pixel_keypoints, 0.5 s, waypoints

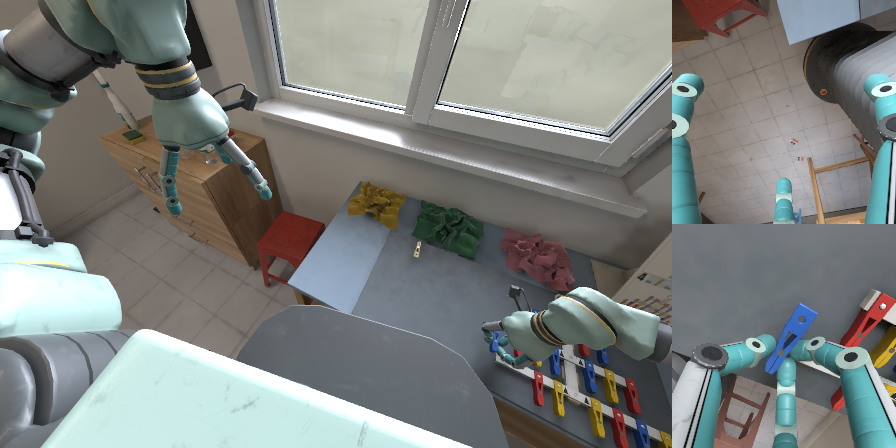R 400 296 554, -6 61 79, 83 48 -30, 12, tips 0 -17 146, 9 9 144, -10 9 143. L -199 -71 394, 0 65 76, 96 21 -18, 142, tips 0 82 147, 71 -41 147, -71 -41 147. Base. Camera 674, 0 -65 -76

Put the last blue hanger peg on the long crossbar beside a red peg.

R737736412684735425694744430t500509496i496495497m503495498 L353335499
